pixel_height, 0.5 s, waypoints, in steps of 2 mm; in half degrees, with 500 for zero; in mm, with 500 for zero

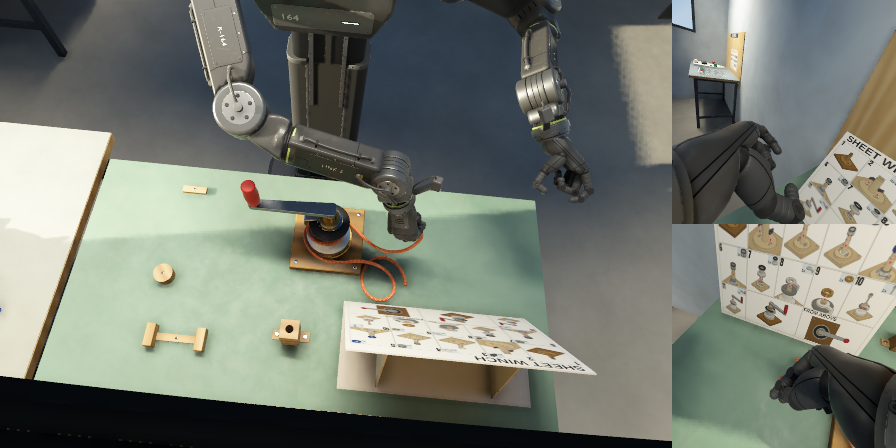R 222 904 407, 50 78 38, -9 48 -87, 0, tips 12 43 102, 19 36 103, 5 40 104, -8 36 47, -18 35 43. L 442 738 390, -28 57 -77, -94 0 34, 26, tips 13 -13 90, 14 -66 91, 6 -37 62, -9 -34 55, -19 -34 49. Camera 1819, 4 91 41, 100 -4 0

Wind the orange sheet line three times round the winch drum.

R377273454481494500500t505526483i495487493m498485490r500500500l500499500 L555199540500500500501t500500501m500500500r500500499l500500499
